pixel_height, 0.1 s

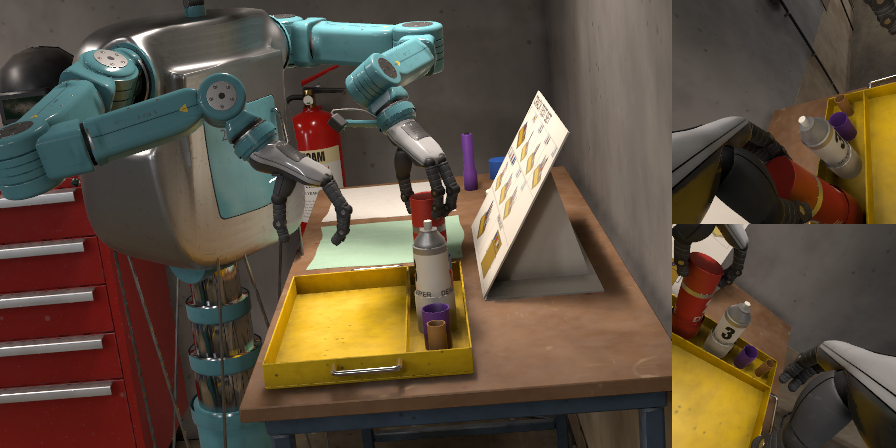R -81 394 1396, -2 100 -1, 95 1 -33, 67, tips 15 6 125, 21 87 126, 4 87 125. L 91 420 1560, 1 100 -1, -65 1 76, 43, tips 15 -15 124, 21 -73 125, 4 -74 126. Base. Camera 595, -3 27 96, 99 12 0

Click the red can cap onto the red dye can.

R310232201t500500500i500500500 L425210169500500500486t501491499i500505499m500504499 B500500500
